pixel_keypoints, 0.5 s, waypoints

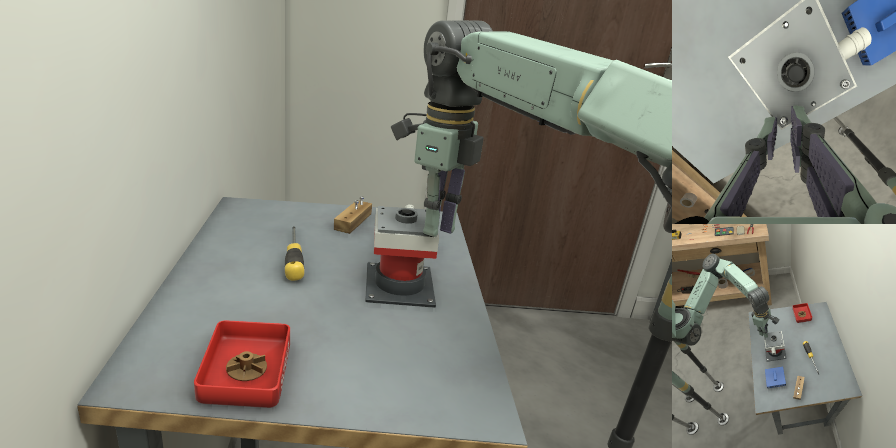R 148 -4 802, -4 90 42, 61 -32 73, 15. Base. Camera 473, 4 -90 -43

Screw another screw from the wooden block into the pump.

R609372507606496506591483507 B500500500
